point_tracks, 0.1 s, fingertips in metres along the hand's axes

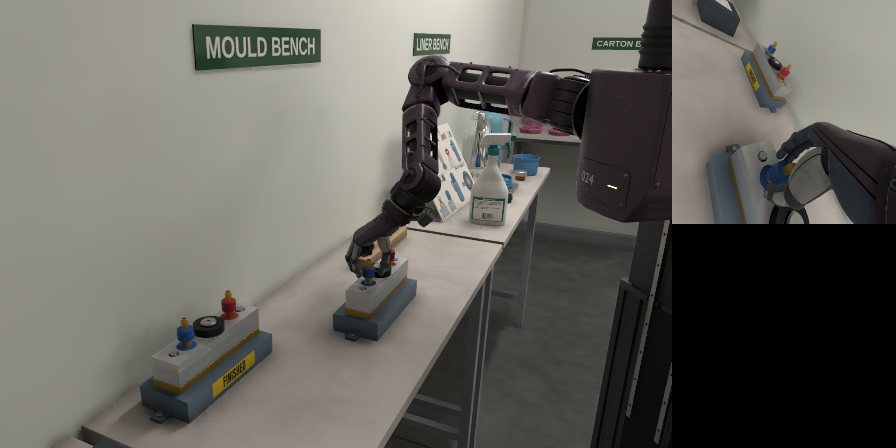R 68 94 1108, -1 94 35, -99 4 -11, 32, tips 13 17 105, 20 62 105, 5 62 106, -9 34 54, -18 33 48. Base. Camera 559, 0 -95 -32
0: (370.3, 213.3, 1.066)
1: (381.3, 269.0, 1.111)
2: (355.8, 270.1, 1.105)
3 thumb: (0.013, 0.017, 0.105)
4 index: (0.020, 0.062, 0.105)
5 middle: (0.005, 0.062, 0.106)
6 ring: (-0.009, 0.034, 0.054)
7 little: (-0.018, 0.033, 0.048)
base: (0.000, 0.000, 0.000)

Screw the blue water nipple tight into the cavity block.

0: (371.9, 212.7, 1.069)
1: (379.3, 266.5, 1.123)
2: (358.7, 271.9, 1.096)
4 index: (0.019, 0.062, 0.105)
6 ring: (-0.009, 0.034, 0.055)
7 little: (-0.017, 0.033, 0.048)
